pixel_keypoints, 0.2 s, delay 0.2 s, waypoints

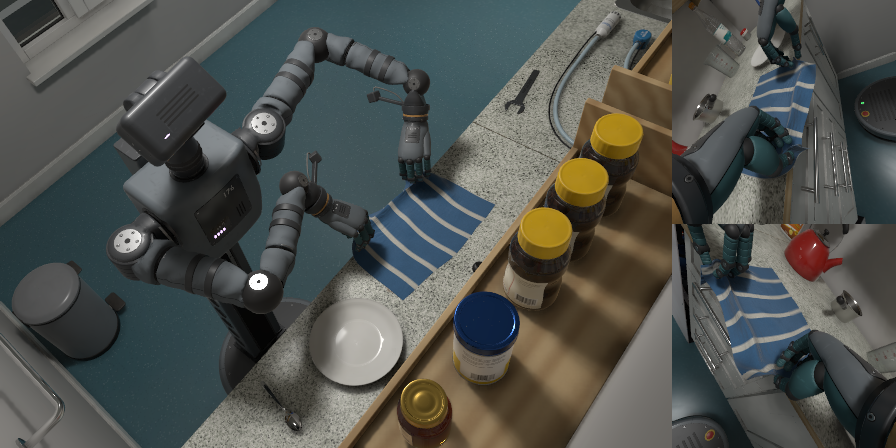R 44 25 1407, 14 56 82, 97 8 -23, 13, tips 15 35 124, 21 62 126, 4 63 126, -13 61 122, -28 63 110. L 184 -128 1489, 18 58 79, 21 -81 55, 11, tips 15 -35 123, 22 -59 125, 4 -62 124, -13 -61 122, -28 -64 110. Camera 2136, -14 -56 -82

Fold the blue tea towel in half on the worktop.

R511469498509512499527515497t499490501i499506500m499505500r501508500l501508499 L569370499573410502572432496t500509502i499491501m500494501r500492499l501493499
